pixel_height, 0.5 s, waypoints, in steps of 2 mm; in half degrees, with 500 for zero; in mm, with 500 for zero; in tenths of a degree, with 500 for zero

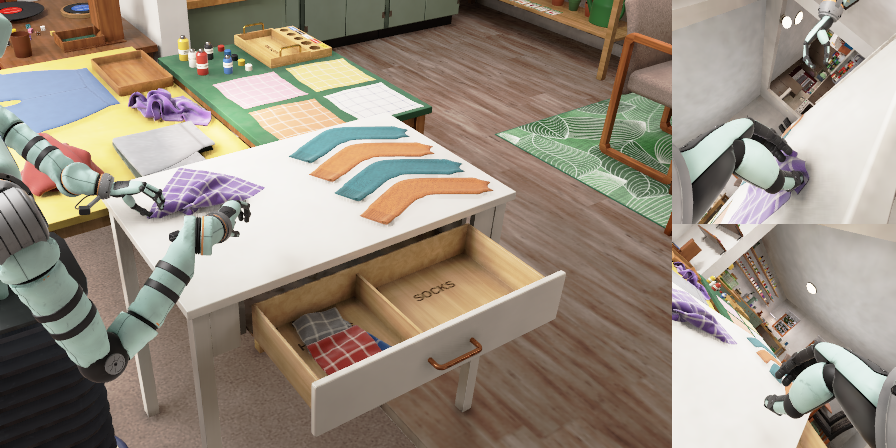R -198 895 1351, 22 82 53, 31 -58 76, 24, tips 13 21 105, 18 58 106, 3 57 105. L -437 980 1544, 61 79 3, -79 61 -3, 24, tips 13 -21 105, 17 -58 106, 3 -57 105. Base. Camera 1853, 1 55 84, 100 -2 0

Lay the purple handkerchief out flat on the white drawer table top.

R238224479500500500499t500499500i500500500m500500500 L139219435499509501511t503511501m500500500 B500500500
